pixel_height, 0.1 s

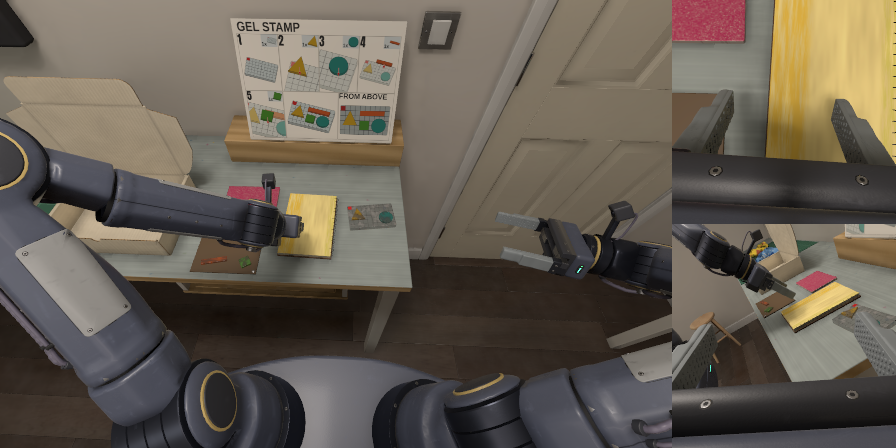R 316 471 313, -94 7 33, 34 32 88, 110. L -130 607 431, 3 82 57, 99 3 -10, 78. Base. Camera 681, 0 81 58, 100 0 0

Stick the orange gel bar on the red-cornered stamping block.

R505233210500500500500 L259231072499490499500 B500500500
